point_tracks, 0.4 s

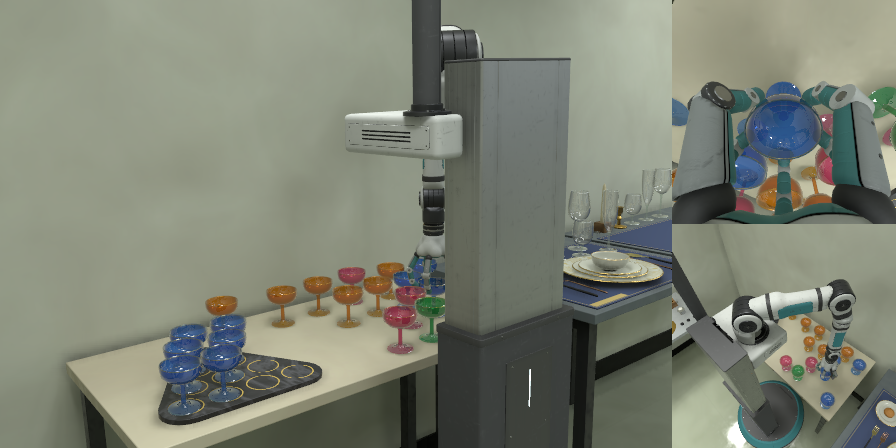R 281 174 1933, 3 98 19, -87 12 -47, 80, tips 0 -49 146, 45 -15 146, 28 39 146, -28 39 146, -46 -15 146. Base. Camera 1398, -3 -98 -20
0: (432.5, 242.9, 1.910)
1: (446.6, 280.7, 1.957)
2: (418.5, 286.4, 1.910)
3: (0.000, -0.049, 0.146)
4: (0.045, -0.015, 0.146)
5: (0.028, 0.039, 0.146)
6: (-0.028, 0.039, 0.146)
7: (-0.046, -0.015, 0.146)
base: (0.000, 0.000, 0.000)

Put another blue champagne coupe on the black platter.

0: (432.5, 235.9, 1.907)
1: (444.5, 274.4, 1.950)
2: (420.7, 279.1, 1.910)
3: (0.000, -0.033, 0.143)
4: (0.024, -0.008, 0.141)
5: (0.015, 0.021, 0.140)
6: (-0.015, 0.021, 0.140)
7: (-0.025, -0.008, 0.140)
